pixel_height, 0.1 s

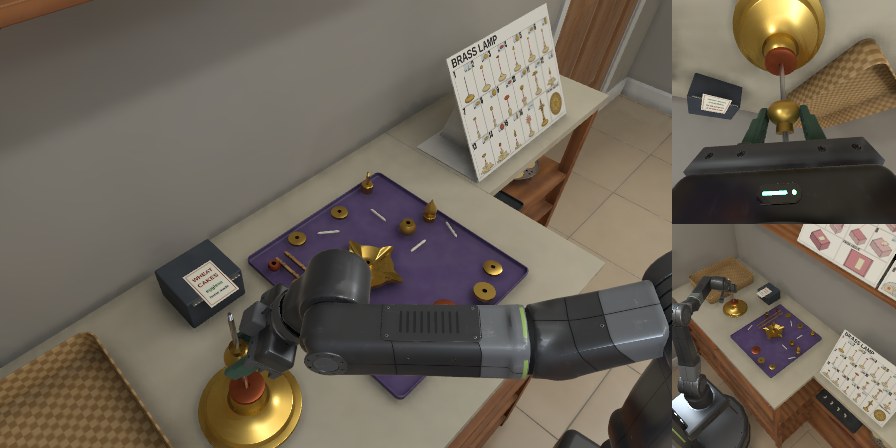R -130 671 385, -61 79 7, -11 0 -99, 45. Base. Camera 835, 1 72 69, 100 -1 0

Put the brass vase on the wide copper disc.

R241366128500500500490
